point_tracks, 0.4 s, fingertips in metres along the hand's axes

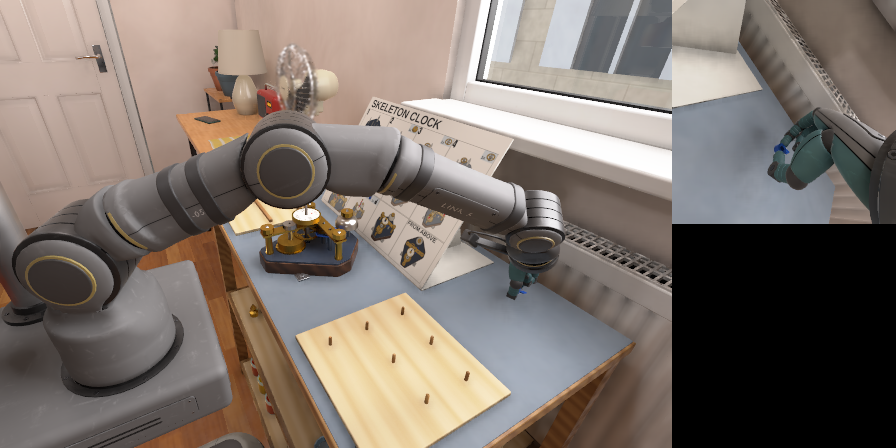R 313 119 606, -1 87 50, 72 -34 60, 3, tips 15 27 90, 15 48 92, 5 37 58. Base. Camera 428, 1 -87 -50
0: (536.6, 232.5, 0.547)
1: (513.5, 295.0, 0.599)
2: (519.0, 288.9, 0.613)
3 thumb: (0.015, 0.027, 0.090)
4 index: (0.015, 0.048, 0.092)
5 middle: (0.005, 0.037, 0.058)
base: (0.000, 0.000, 0.000)

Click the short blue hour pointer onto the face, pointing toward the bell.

0: (541.0, 219.8, 0.535)
1: (517.3, 284.2, 0.589)
2: (522.1, 279.0, 0.601)
3 thumb: (0.015, 0.029, 0.089)
4 index: (0.015, 0.045, 0.091)
